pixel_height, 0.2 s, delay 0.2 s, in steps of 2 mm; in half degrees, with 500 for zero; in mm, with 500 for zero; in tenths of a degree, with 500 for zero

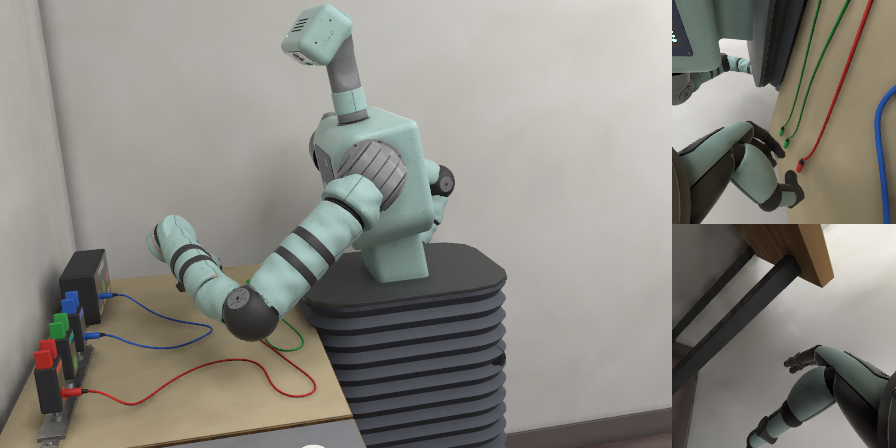R -44 735 1749, -36 91 21, -79 -41 44, 81, tips 13 -10 103, 18 89 104, 3 90 105. L -316 498 1416, -39 77 50, -78 0 -62, 11, tips 14 -22 91, 14 -56 92, 6 -36 62. Base. Camera 1358, -1 26 97, 100 5 0

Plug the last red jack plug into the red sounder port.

R333320311500500500500t500500500i500500500m500500500 L207277428501515501501t501500500i500500500m500500500 B500500500
